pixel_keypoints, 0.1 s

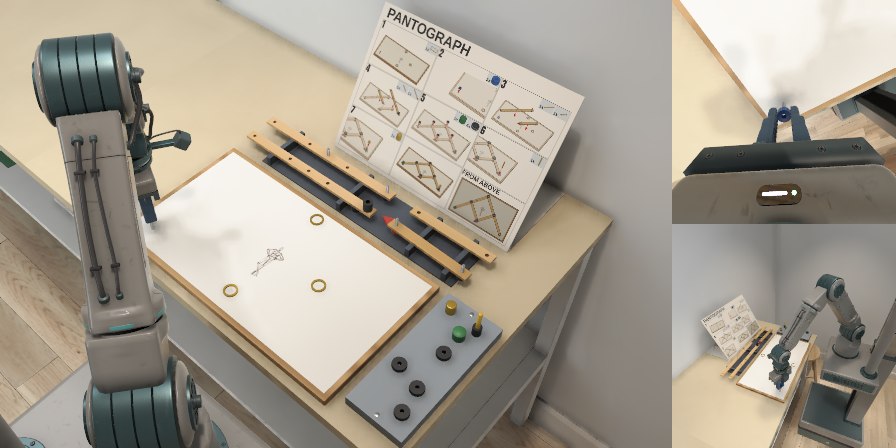R -334 -24 1335, 2 66 75, 38 69 -62, 18. Camera 1853, -2 -65 -76

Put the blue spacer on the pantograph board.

R299410503311474501315490505
